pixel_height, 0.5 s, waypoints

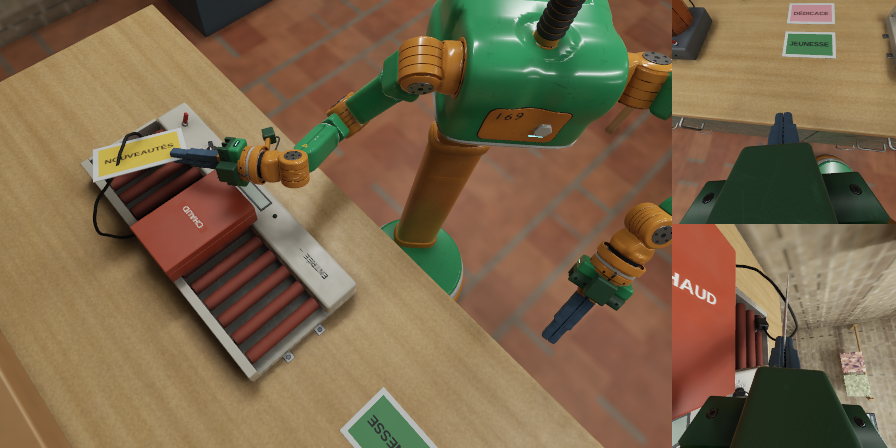R -267 734 488, -96 19 22, -10 -93 35, 1. L 387 762 169, -39 76 -52, -79 0 61, 0. Camera 892, 3 90 43, 100 -4 0

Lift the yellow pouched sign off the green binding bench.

R183158148490499491499 L551332130500500500505
